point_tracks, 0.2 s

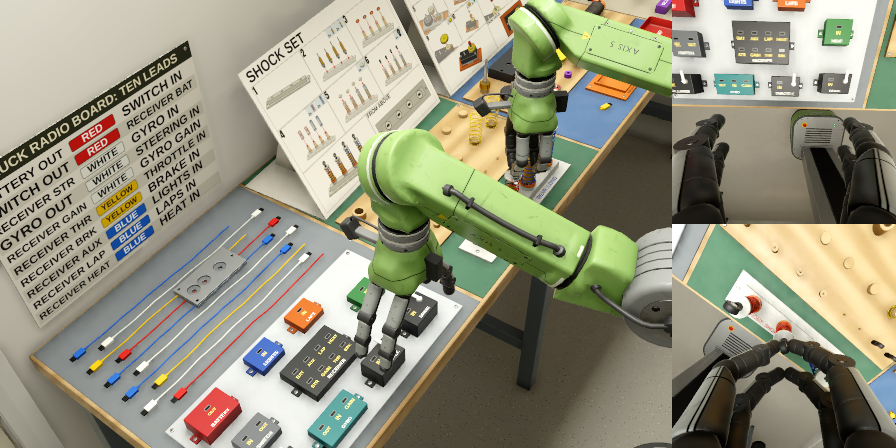R 313 -99 1226, 9 72 69, -5 -69 73, 6, tips 18 -11 147, 18 11 147, -18 7 147, -18 -7 147. L 92 121 965, 9 72 69, 61 -58 54, 126, tips 18 74 147, 18 -74 147, -18 -74 147, -18 74 147. Base. Camera 910, -8 -72 -69
0: (531.2, 102.7, 1.144)
1: (526.1, 168.1, 1.217)
2: (522.4, 158.2, 1.236)
3: (0.018, -0.011, 0.147)
4: (0.018, 0.011, 0.147)
5: (-0.018, 0.007, 0.147)
6: (-0.018, -0.007, 0.147)
10: (403.9, 251.8, 0.882)
11: (435.9, 280.6, 1.004)
12: (373.2, 353.8, 0.926)
13: (0.018, 0.074, 0.147)
14: (0.018, -0.074, 0.147)
15: (-0.018, -0.074, 0.147)
16: (-0.018, 0.074, 0.147)
base: (0.000, 0.000, 0.000)

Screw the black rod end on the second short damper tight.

0: (530.6, 105.3, 1.139)
1: (522.4, 169.6, 1.214)
2: (524.9, 162.1, 1.227)
3: (0.018, 0.008, 0.138)
4: (0.018, -0.014, 0.134)
5: (-0.018, -0.014, 0.134)
6: (-0.018, 0.015, 0.134)
10: (403.8, 251.8, 0.882)
11: (435.8, 280.6, 1.004)
12: (373.1, 353.8, 0.926)
